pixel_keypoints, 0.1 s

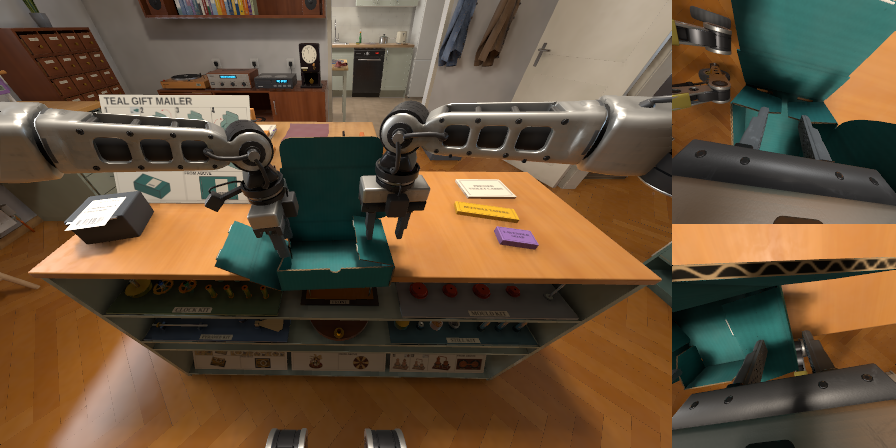R 99 17 461, 0 74 67, 100 -3 3, 50. L -106 38 468, 11 73 67, -4 -67 74, 43. Base. Head 0 42. Camera 413, 0 -74 -67

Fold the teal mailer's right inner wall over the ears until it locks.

R552456549526526540561524540 L432461516451512516447548507 B500500500 E501499
